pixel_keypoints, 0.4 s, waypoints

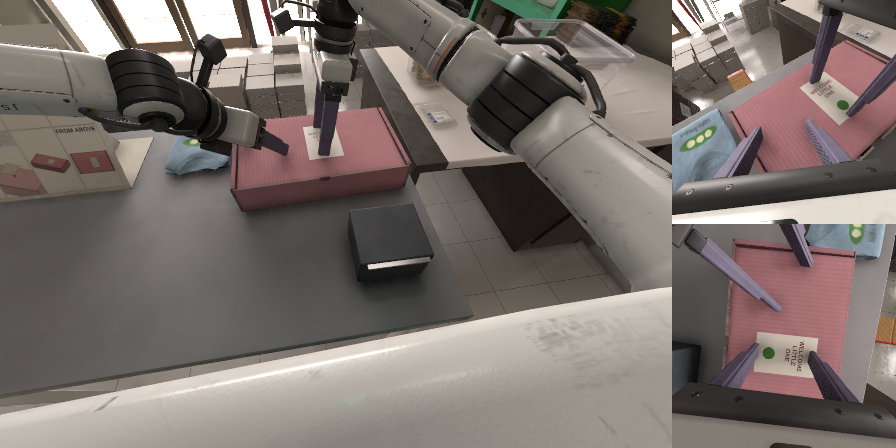R -32 -196 534, -16 60 78, -16 -80 58, 90. L -154 -171 517, 20 -10 98, 95 27 -17, 80. Base. Head -10 56. Camera 1218, 0 -56 -83

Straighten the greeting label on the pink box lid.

R492282507488392501482346509 L393362513449394510408380511 B500500500
